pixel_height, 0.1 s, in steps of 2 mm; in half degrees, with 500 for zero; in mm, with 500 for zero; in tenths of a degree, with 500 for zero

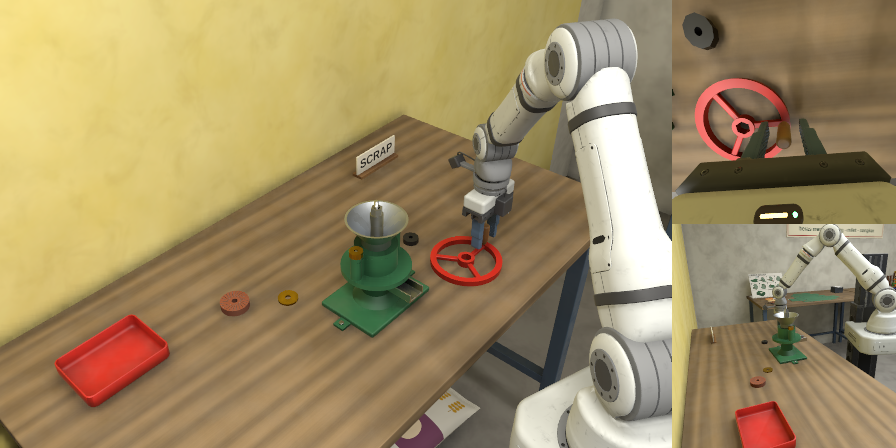R 277 858 1080, 0 100 -1, 69 0 72, 43. Base. Camera 1709, -2 60 80, 100 3 0

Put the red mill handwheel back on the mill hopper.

R483235425501500501460 B500500500
